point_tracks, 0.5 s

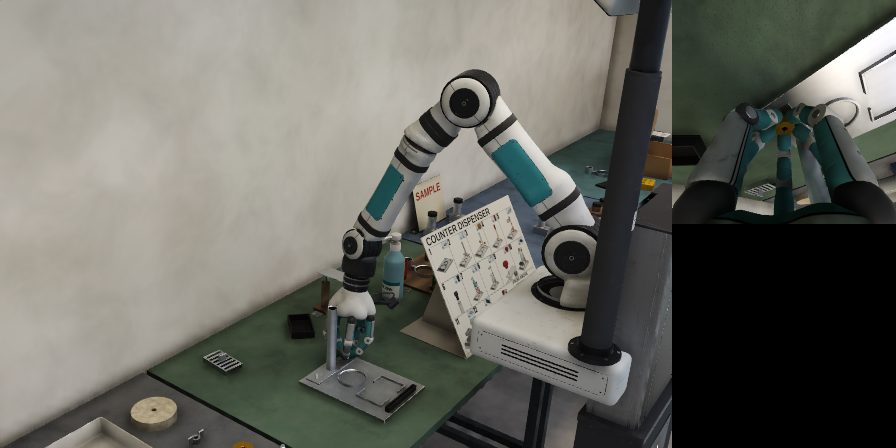R 21 287 1738, -14 96 22, -58 10 -81, 20, tips 0 -17 146, 17 -5 146, 11 15 147, -10 15 147, -16 -6 146. Base. Camera 943, 3 -93 -37
0: (352.2, 299.4, 1.712)
1: (349.3, 347.2, 1.754)
2: (339.3, 351.2, 1.722)
3: (0.000, -0.017, 0.146)
4: (0.017, -0.005, 0.146)
5: (0.011, 0.015, 0.147)
6: (-0.010, 0.015, 0.147)
7: (-0.016, -0.006, 0.146)
base: (0.000, 0.000, 0.000)

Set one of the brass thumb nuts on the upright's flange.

0: (352.4, 299.4, 1.713)
1: (351.3, 346.4, 1.761)
2: (337.6, 351.9, 1.717)
3: (0.000, -0.025, 0.146)
4: (0.025, -0.008, 0.146)
5: (0.016, 0.022, 0.146)
6: (-0.016, 0.023, 0.147)
7: (-0.024, -0.009, 0.146)
